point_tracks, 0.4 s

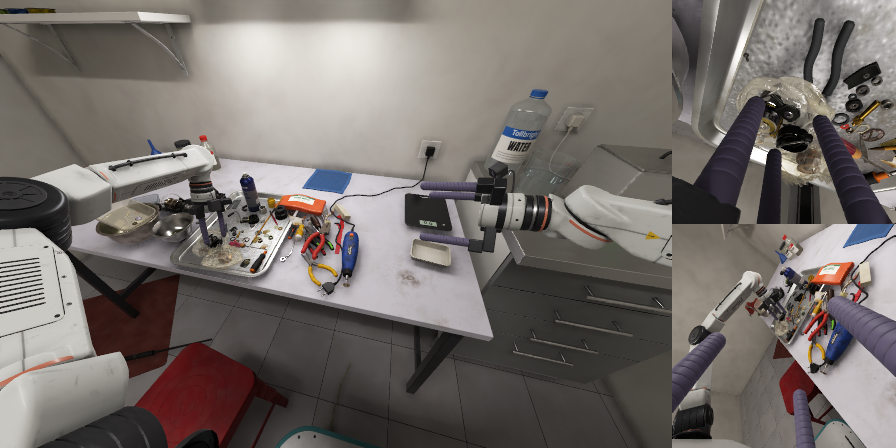R 200 -38 482, -85 -11 51, 50 -46 74, 116. L -423 42 764, -1 93 37, 83 -20 53, 58. Camera 1313, 0 -76 -65
0: (495.9, 209.9, 0.421)
1: (421.2, 219.6, 0.432)
2: (433.4, 193.8, 0.532)
10: (203.7, 201.4, 0.720)
11: (223.3, 232.9, 0.784)
12: (197.7, 238.1, 0.743)

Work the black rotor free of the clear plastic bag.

10: (203.9, 202.4, 0.714)
11: (226.9, 231.1, 0.793)
12: (200.0, 240.4, 0.737)
